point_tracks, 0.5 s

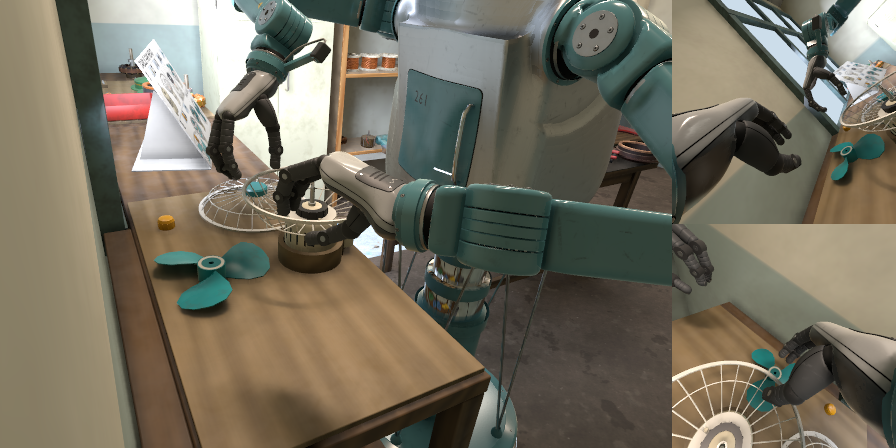R -124 -89 693, 15 95 28, -78 29 -55, 54, tips 15 12 125, 21 81 126, 4 81 125. L -36 -4 514, -63 43 65, 56 83 -1, 28, tips 15 -25 125, 21 -68 125, 4 -69 125. Base. Camera 440, 6 -89 -46
0: (236.6, 82.4, 0.660)
1: (274.0, 159.3, 0.713)
2: (231.2, 169.7, 0.672)
3: (0.015, 0.012, 0.125)
4: (0.021, 0.081, 0.126)
5: (0.004, 0.081, 0.125)
10: (376.6, 164.1, 0.437)
11: (315.0, 236.8, 0.514)
12: (290.9, 201.2, 0.514)
13: (0.015, -0.025, 0.125)
14: (0.021, -0.068, 0.125)
15: (0.004, -0.069, 0.125)
base: (0.000, 0.000, 0.000)

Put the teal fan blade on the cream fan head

0: (195.6, 84.8, 0.643)
1: (241.7, 159.8, 0.703)
2: (206.6, 173.6, 0.645)
4: (0.021, 0.080, 0.126)
10: (376.7, 163.7, 0.437)
11: (315.0, 236.6, 0.514)
12: (290.9, 200.8, 0.514)
15: (0.004, -0.068, 0.125)
